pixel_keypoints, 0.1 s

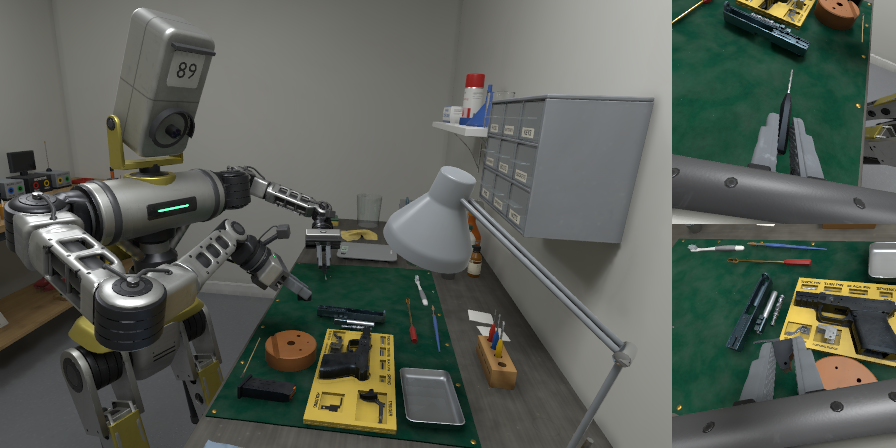R -73 149 912, 70 58 42, 32 27 -91, 19. L -36 122 1240, 6 78 -63, -99 -2 -11, 13. Base. Camera 1401, 4 -96 -27

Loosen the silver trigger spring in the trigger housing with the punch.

R425553508465594495468600514 L487512494484558494491558493 B500500500
